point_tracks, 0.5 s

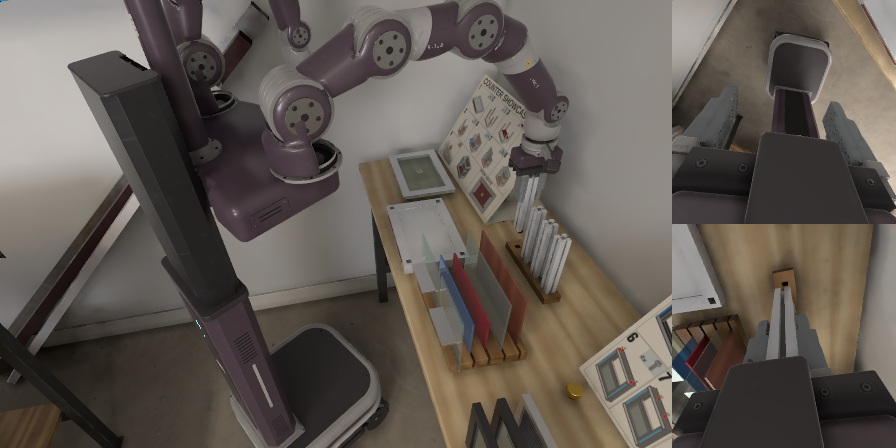R 451 -71 983, 12 76 64, 99 -17 2, 28. L -70 -274 1111, 11 76 64, 63 44 -64, 94. Base. Camera 813, -12 -76 -64
0: (536.1, 148.4, 0.906)
1: (516.6, 194.6, 0.982)
2: (536.4, 191.2, 0.983)
10: (301.3, 75.7, 1.034)
11: (321.8, 126.4, 1.074)
12: (296.4, 114.4, 1.147)
base: (0.000, 0.000, 0.000)

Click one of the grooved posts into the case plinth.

0: (492.4, 142.3, 0.952)
1: (482.6, 186.0, 1.029)
2: (490.6, 184.6, 1.029)
10: (301.1, 75.7, 1.034)
11: (321.7, 126.4, 1.074)
12: (296.3, 114.4, 1.147)
